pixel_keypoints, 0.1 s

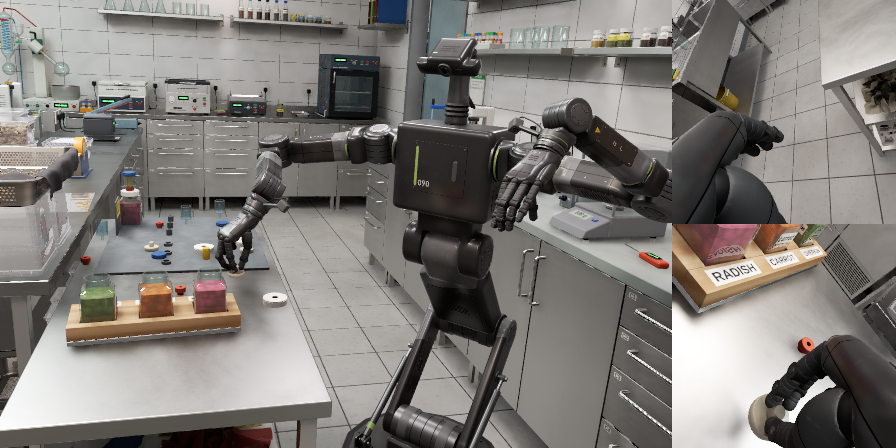R -259 108 1550, -5 96 26, -79 12 -60, 9, tips 15 33 124, 24 53 126, 6 60 124, -10 42 57, -22 41 52. L 350 -10 1166, -5 96 26, 78 -13 62, 96, tips 15 12 123, 21 -106 124, 4 -106 125, -13 -107 122, -28 -104 102. Base. Camera 585, 5 -96 -26

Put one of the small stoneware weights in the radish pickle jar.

R397482474399550473393552476t502507498i499494498m500500500r500501499l500500500 B500500500
